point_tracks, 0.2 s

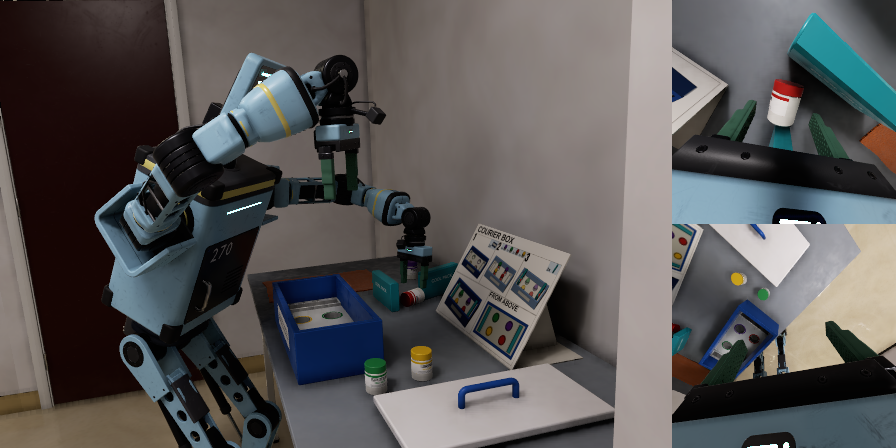R 11 -68 996, 6 98 19, -36 20 -91, 110. L 250 187 1677, -2 99 12, -62 -11 78, 75. Base. Camera 591, -6 -98 -19
0: (337.0, 123.9, 0.973)
1: (352.2, 183.1, 1.055)
2: (328.0, 192.4, 0.937)
10: (413.8, 244.2, 1.662)
11: (401.9, 278.1, 1.714)
12: (423.4, 283.9, 1.640)
base: (0.000, 0.000, 0.000)

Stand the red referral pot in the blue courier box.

0: (337.1, 124.0, 0.973)
1: (352.2, 183.1, 1.055)
2: (328.1, 192.4, 0.937)
10: (413.7, 244.4, 1.663)
11: (401.8, 278.2, 1.715)
12: (423.1, 284.0, 1.640)
